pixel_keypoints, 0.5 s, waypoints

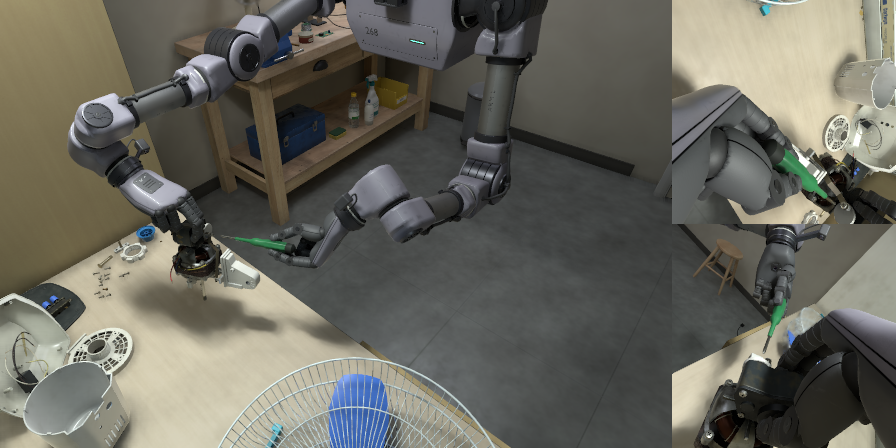R -284 14 842, 21 80 56, 89 7 -45, 37, tips 15 16 124, 22 66 126, 5 69 125, -12 43 55, -28 40 51. L -110 39 821, -96 -4 27, -1 -98 -18, 0, tips 15 -35 124, 21 -59 126, 5 -43 120, -12 -43 56, -28 -41 50. Base. Camera 797, -4 -76 -65

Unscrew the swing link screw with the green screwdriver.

R323427497343507493359510501t502533491i500486495m499485494r500499501l500500500 L502536510440526506438536493t505474489i498525489m500501500r500500500l500500500 B500500500
